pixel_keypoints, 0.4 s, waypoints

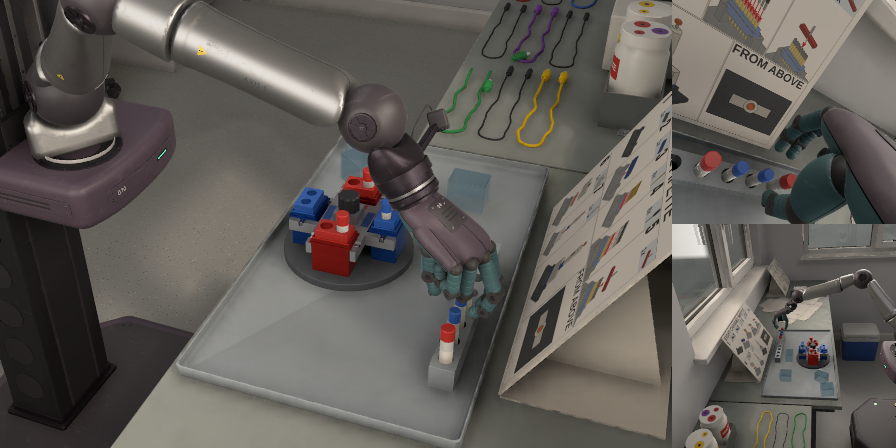R 142 84 1031, 1 82 58, 81 33 -48, 42, tips 15 18 124, 24 75 125, 6 76 125, -10 40 66, -21 40 59. Base. Camera 778, -1 -82 -58

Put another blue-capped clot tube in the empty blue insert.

R627494509599605507639630510t500505500i500496500m501496500r500500499l499500499 B500500500
